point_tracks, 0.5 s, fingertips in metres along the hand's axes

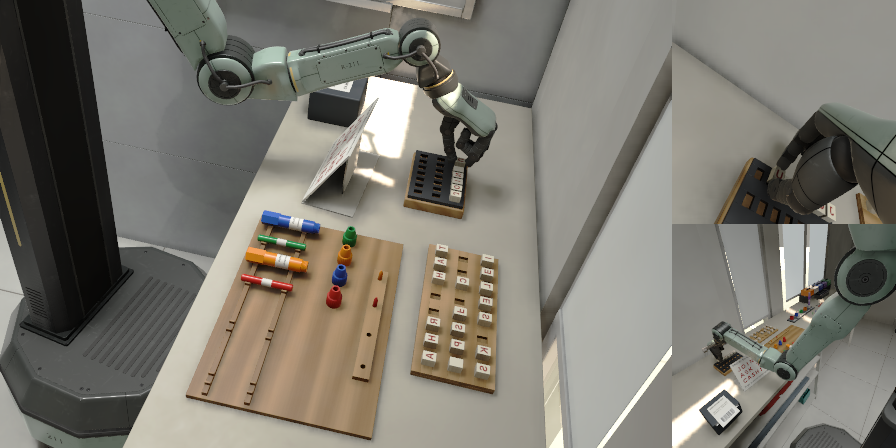R 247 -131 1305, -9 74 67, 96 23 -12, 5, tips 20 40 149, 22 74 150, 8 54 75, -14 52 67. Base. Camera 805, 11 -74 -67
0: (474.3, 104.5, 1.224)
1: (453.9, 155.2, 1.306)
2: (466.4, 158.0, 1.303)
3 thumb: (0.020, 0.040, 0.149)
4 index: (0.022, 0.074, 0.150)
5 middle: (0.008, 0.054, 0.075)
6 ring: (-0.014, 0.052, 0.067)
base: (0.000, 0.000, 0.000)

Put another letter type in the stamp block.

0: (473.1, 107.8, 1.229)
1: (454.1, 158.4, 1.311)
2: (464.1, 160.6, 1.308)
3 thumb: (0.022, 0.051, 0.145)
4 index: (0.023, 0.063, 0.147)
5 middle: (0.008, 0.055, 0.075)
